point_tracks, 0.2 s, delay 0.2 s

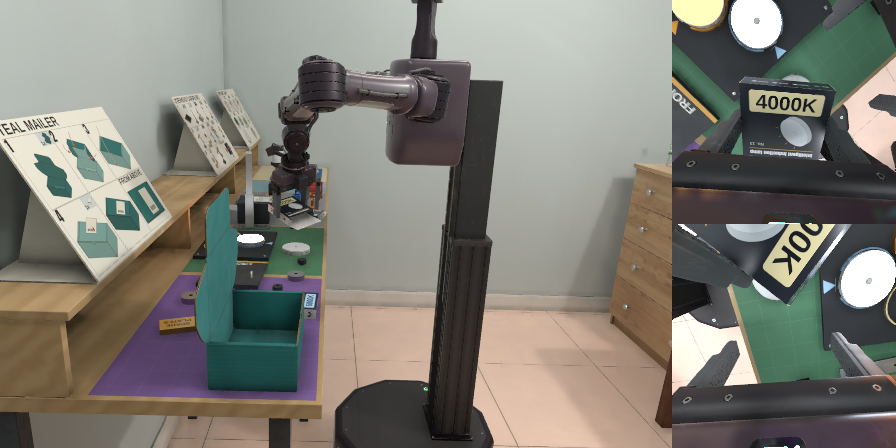R -116 -60 1568, -3 96 27, -100 -5 6, 106. L -127 -44 1454, -10 86 50, 72 -28 63, 88. Base. Camera 504, 3 -96 -28
0: (297.1, 163.7, 1.535)
1: (317.4, 204.1, 1.564)
2: (276.1, 202.2, 1.572)
10: (292.3, 168.3, 1.393)
11: (304.3, 202.3, 1.488)
12: (274.3, 212.6, 1.419)
base: (0.000, 0.000, 0.000)

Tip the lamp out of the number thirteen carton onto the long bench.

0: (295.8, 177.1, 1.474)
1: (316.8, 218.9, 1.504)
2: (273.8, 216.9, 1.509)
10: (290.7, 170.2, 1.315)
11: (299.5, 208.7, 1.404)
12: (278.5, 220.3, 1.317)
